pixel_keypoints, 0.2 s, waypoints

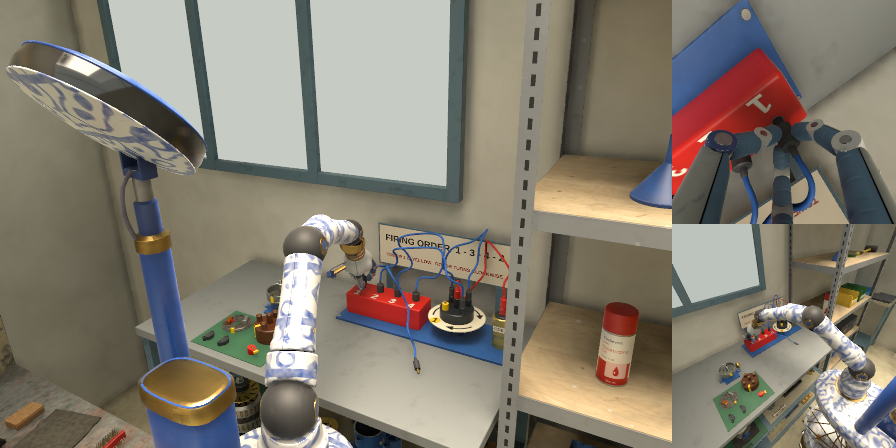R 84 174 1690, 18 60 78, 3 -80 60, 15, tips 0 -11 144, 14 9 145, -17 6 146. Base. Camera 879, -5 -93 -36

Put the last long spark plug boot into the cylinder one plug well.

R520559505526600503526581506t500519488i469481476m533485476 B500500500
